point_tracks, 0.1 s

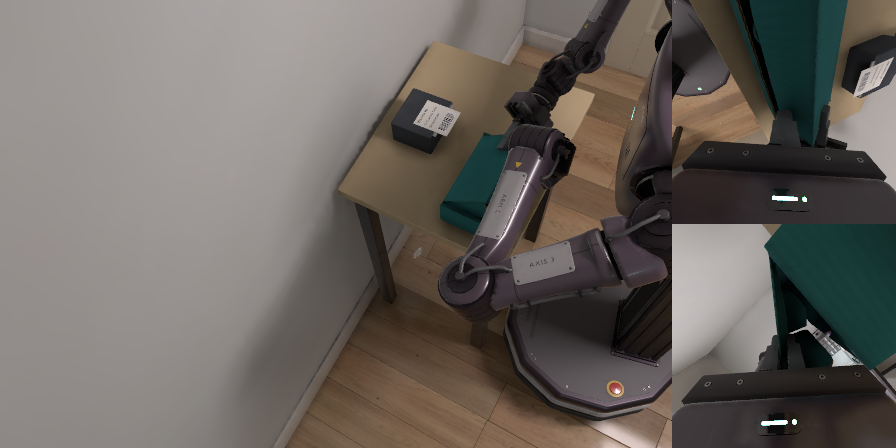R 378 -168 1387, -60 79 -15, 66 59 47, 9. L 415 -130 1360, 6 -3 100, -67 -74 2, 0. Base. Camera 2184, -16 -44 -88
0: (534.3, 106.5, 1.404)
1: (501.1, 143.2, 1.380)
2: (508.1, 151.6, 1.393)
10: (539.7, 159.6, 1.240)
11: (521.7, 160.3, 1.360)
12: (527.9, 167.1, 1.360)
base: (0.000, 0.000, 0.000)

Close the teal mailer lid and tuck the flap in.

0: (534.7, 107.1, 1.404)
1: (502.9, 145.1, 1.380)
2: (507.7, 150.9, 1.390)
10: (538.2, 159.4, 1.242)
11: (520.4, 160.2, 1.362)
12: (526.5, 167.0, 1.362)
